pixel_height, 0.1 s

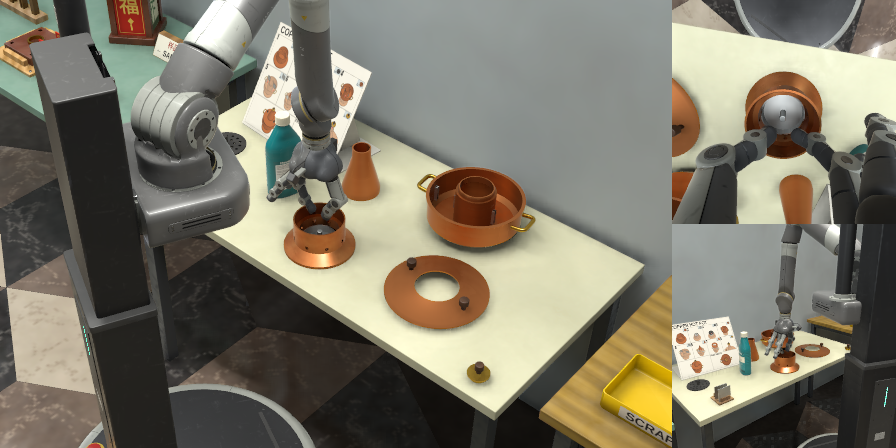R -38 1437 1791, 1 100 0, -80 1 59, 18, tips 0 -22 176, 30 110 169, 0 20 178, -30 110 169. Base. Camera 1546, 0 64 77, 100 0 0

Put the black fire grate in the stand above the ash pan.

R315187158500500500507t500496500i500512491m500503500r500512491 B500500500
